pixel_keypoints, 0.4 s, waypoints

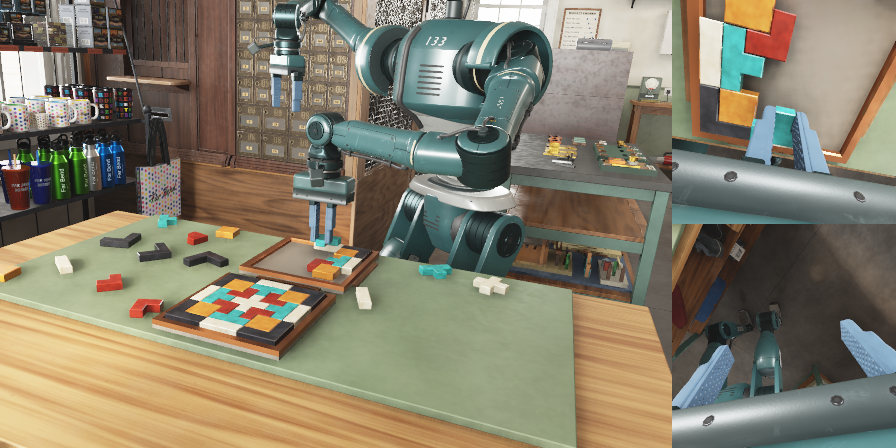R -128 -304 1420, -5 96 29, -49 -28 82, 110. L -28 23 1101, -5 96 28, -93 -15 34, 19. Base. Camera 403, 5 -96 -29

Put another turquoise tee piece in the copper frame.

R450247500 L488429500477516500493519502 B500500500
